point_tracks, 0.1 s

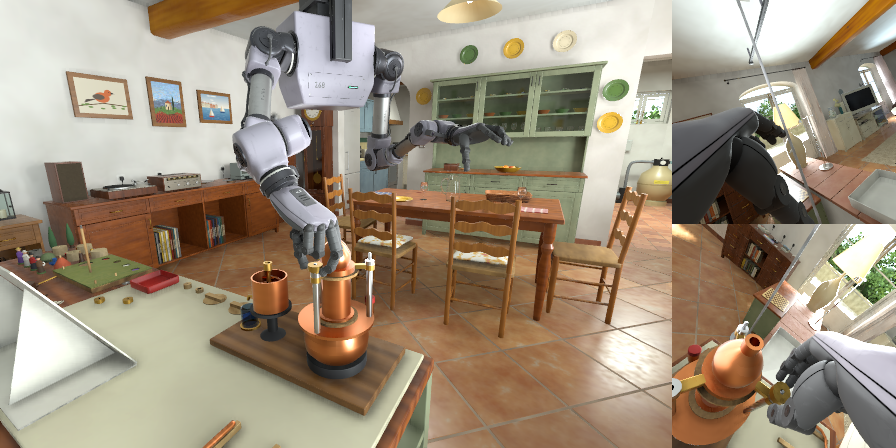R -36 70 567, -1 97 24, 88 13 -47, 30, tips 15 24 124, 22 69 126, 5 69 125, -11 40 66, -27 38 59. L 406 -193 904, 10 86 -51, -46 49 74, 96, tips 15 12 123, 26 -105 124, 5 -106 125, -16 -106 122, -40 -102 103. Base. Camera 467, -1 -97 -25
0: (314.0, 194.8, 0.538)
1: (302.5, 260.7, 0.579)
2: (326.8, 266.0, 0.556)
3: (0.015, 0.024, 0.124)
4: (0.022, 0.069, 0.126)
5: (0.005, 0.069, 0.125)
6: (-0.011, 0.040, 0.066)
7: (-0.027, 0.038, 0.059)
10: (468.7, 123.0, 0.965)
11: (465.9, 166.3, 0.946)
12: (499.3, 139.2, 0.861)
13: (0.015, 0.012, 0.123)
14: (0.026, -0.105, 0.124)
15: (0.005, -0.106, 0.125)
16: (-0.016, -0.106, 0.122)
17: (-0.040, -0.102, 0.103)
base: (0.000, 0.000, 0.000)

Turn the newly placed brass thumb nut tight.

0: (312.8, 194.3, 0.538)
1: (303.1, 262.9, 0.567)
2: (326.1, 262.6, 0.568)
3: (0.015, 0.029, 0.124)
4: (0.022, 0.064, 0.126)
5: (0.005, 0.064, 0.125)
10: (468.7, 123.0, 0.964)
11: (466.0, 166.3, 0.946)
12: (499.5, 139.1, 0.861)
